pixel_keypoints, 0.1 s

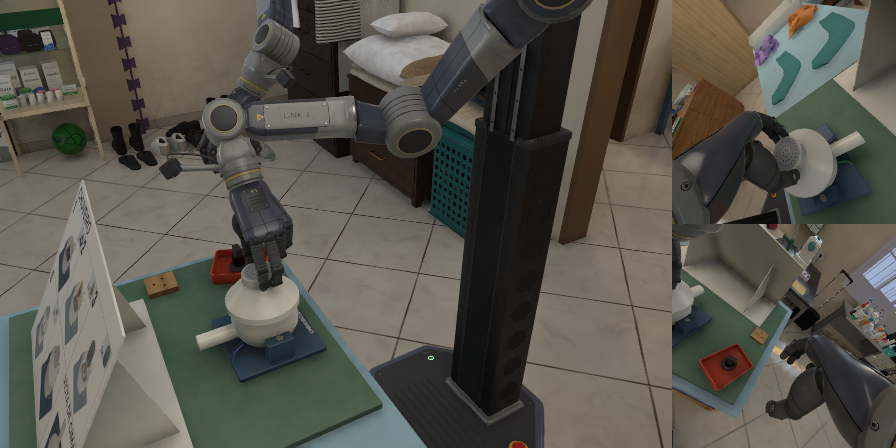R -199 -126 1092, 3 86 51, -88 27 -40, 68, tips 15 5 124, 24 89 126, 7 88 126, -10 40 66, -22 39 59. L -121 75 877, 4 85 52, -50 -44 75, 47, tips 16 -16 124, 23 -79 125, 5 -78 125, -10 -40 62, -21 -40 56. Base. Camera 666, -3 -86 -52

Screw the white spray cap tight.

R391316499420397501376411499t500501500i500499500m500500500r500501499l500500500 L414472500424555496423585502t503462488i499521496m501518495r500500497l500500498 B500500500
